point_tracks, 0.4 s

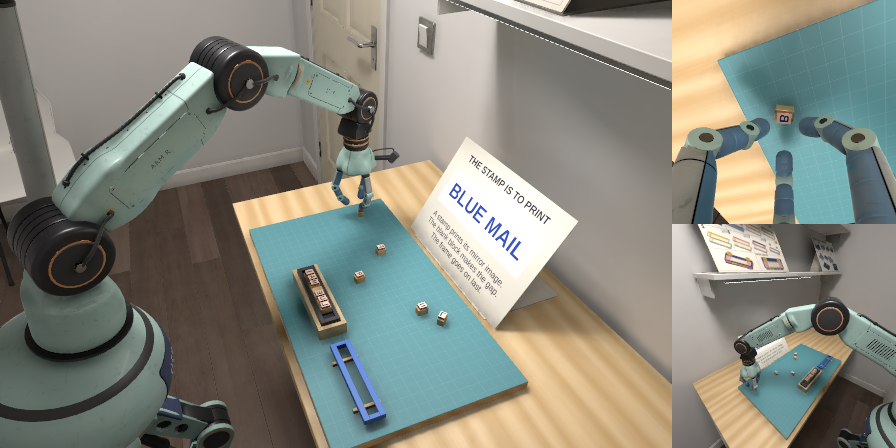R 51 -63 1235, 3 80 59, -47 54 -70, 34, tips 0 -24 146, 22 12 147, -21 12 147. Base. Camera 755, -3 -80 -60
0: (355.2, 155.8, 1.163)
1: (360.1, 192.8, 1.253)
2: (350.7, 203.5, 1.216)
3: (0.000, -0.024, 0.146)
4: (0.022, 0.012, 0.147)
5: (-0.021, 0.012, 0.147)
base: (0.000, 0.000, 0.000)

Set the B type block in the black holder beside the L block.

0: (355.1, 162.9, 1.173)
1: (360.2, 198.9, 1.263)
2: (351.1, 209.8, 1.226)
3: (0.000, -0.025, 0.147)
4: (0.022, 0.013, 0.147)
